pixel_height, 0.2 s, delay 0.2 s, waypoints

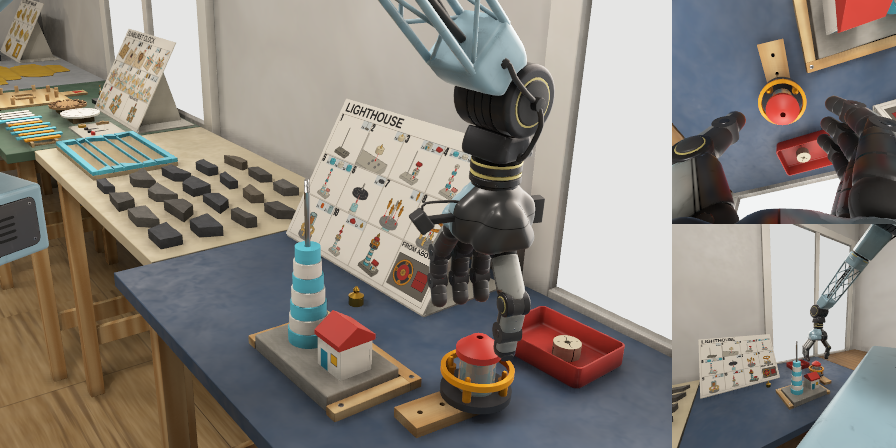R 183 442 814, -1 100 4, -25 -4 97, 105, tips 0 -66 176, 30 62 178, 0 62 178, -30 63 178. Camera 576, 0 37 93, 100 0 0

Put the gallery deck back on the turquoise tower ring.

R479328111500501500499t500500500i500501500m500500500r500501500
